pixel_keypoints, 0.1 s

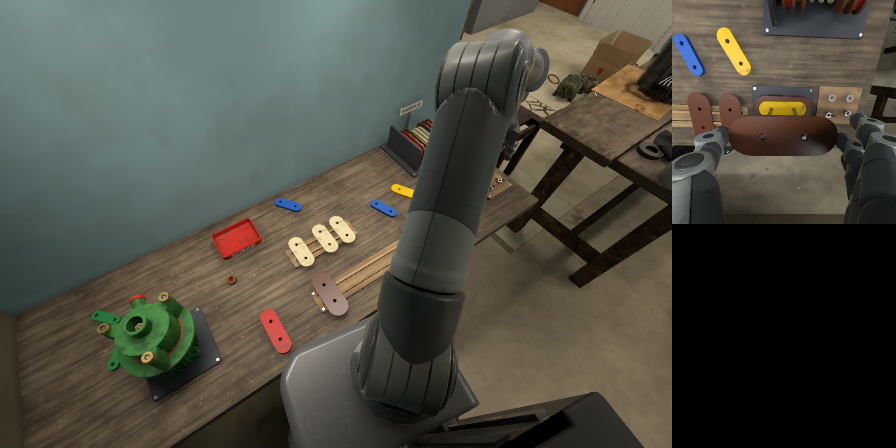R 424 -186 933, 1 57 82, 85 -45 29, 140, tips 0 -84 176, 30 94 176, 0 80 178, -30 95 176. Base. Head -23 55. Camera 852, 0 -57 -82

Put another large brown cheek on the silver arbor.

R656358504622421506657393501t500508503i500501500m500486502r500500500 B500500500
